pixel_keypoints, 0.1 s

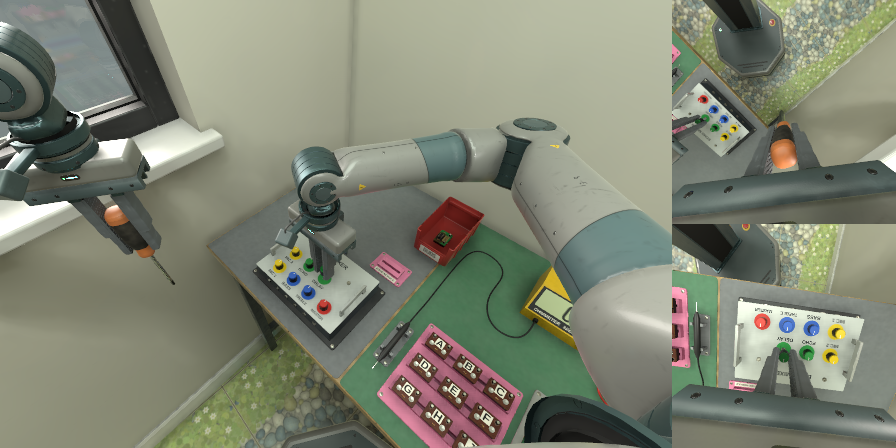R -26 98 644, 1 66 76, -72 -52 46, 18. L -308 28 470, 0 65 76, -97 18 -15, 29. Base. Head -12 49. Camera 629, 0 -66 -75

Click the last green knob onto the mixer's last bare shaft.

R485517504489572510483565497 L258440499299526504312523495 B500500500 E500500
